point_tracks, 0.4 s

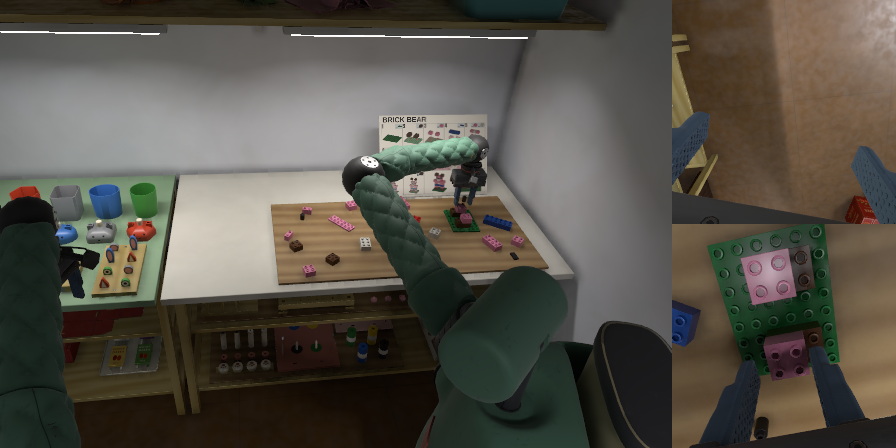R 445 -79 1870, -5 81 58, -99 4 -14, 39. L -516 167 998, -5 81 58, -18 56 -81, 110. Base. Camera 1071, 6 -81 -58
0: (468.9, 170.6, 1.800)
1: (470.1, 200.1, 1.874)
2: (454.0, 200.6, 1.866)
10: (41.7, 263.3, 0.928)
11: (36.7, 338.3, 0.945)
12: (78.5, 289.6, 1.050)
base: (0.000, 0.000, 0.000)

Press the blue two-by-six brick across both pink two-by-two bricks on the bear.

0: (480.5, 167.7, 1.781)
1: (481.3, 196.3, 1.862)
2: (464.6, 199.5, 1.839)
10: (41.8, 263.3, 0.928)
11: (36.8, 338.4, 0.945)
12: (78.5, 289.6, 1.050)
